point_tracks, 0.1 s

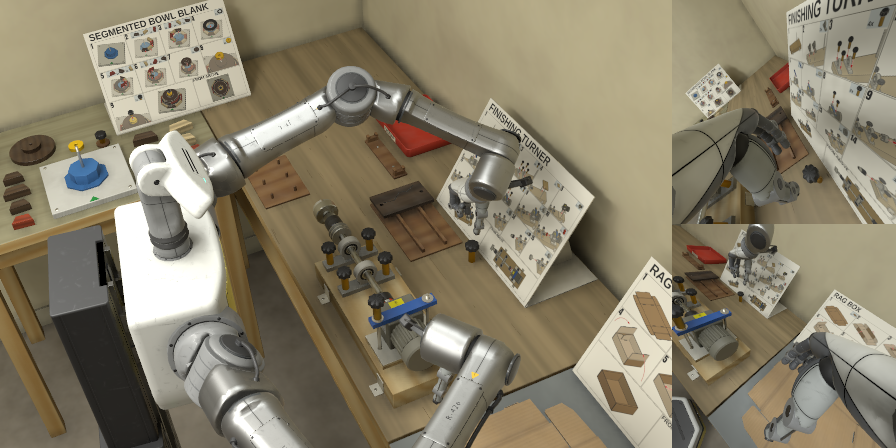R 211 271 1543, -16 69 70, 76 -37 54, 89, tips 10 -2 134, 25 104 136, 6 104 135, -12 104 131. L 305 -10 2010, 8 74 67, 36 60 -71, 51, tips 13 -17 134, 26 -84 135, 6 -83 135, -11 -43 71. Base. Camera 1492, -9 -74 -66
0: (474.7, 337.1, 1.459)
1: (434.4, 393.7, 1.514)
2: (477.4, 364.3, 1.572)
3: (0.010, -0.002, 0.134)
4: (0.025, 0.104, 0.136)
5: (0.006, 0.104, 0.135)
6: (-0.012, 0.104, 0.131)
10: (471.3, 177.2, 1.930)
11: (477.4, 227.9, 1.985)
12: (462.7, 209.1, 2.035)
13: (0.013, -0.017, 0.134)
14: (0.026, -0.084, 0.135)
15: (0.006, -0.083, 0.135)
16: (-0.011, -0.043, 0.071)
base: (0.000, 0.000, 0.000)

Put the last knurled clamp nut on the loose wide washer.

0: (474.5, 337.2, 1.458)
1: (434.2, 393.8, 1.514)
2: (477.2, 364.4, 1.572)
5: (0.006, 0.105, 0.135)
6: (-0.012, 0.105, 0.131)
10: (471.7, 186.2, 1.955)
11: (478.3, 235.3, 2.011)
12: (463.8, 217.9, 2.059)
13: (0.013, -0.018, 0.134)
14: (0.026, -0.083, 0.135)
15: (0.007, -0.083, 0.135)
16: (-0.012, -0.043, 0.071)
